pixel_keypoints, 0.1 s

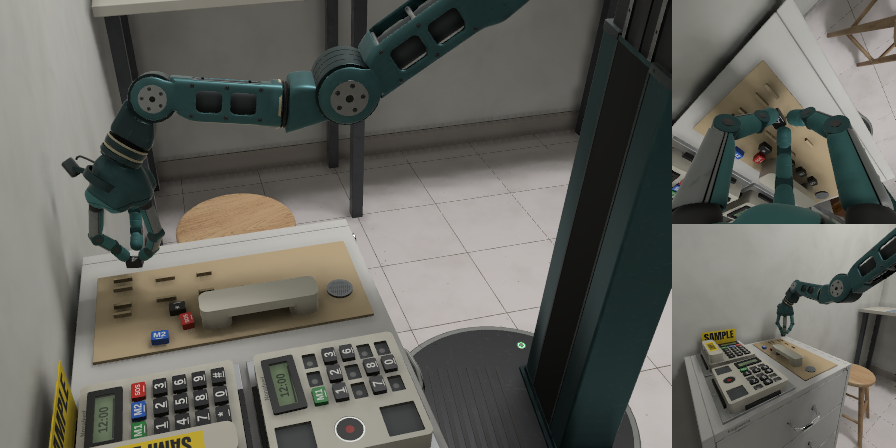R -307 37 1031, 0 81 58, 83 -33 46, 14, tips 0 -17 152, 11 6 151, -15 8 153. Base. Camera 696, 0 -81 -58

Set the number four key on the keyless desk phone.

R281413485290519489303513483t500503498i500500500m505497497 B500500500
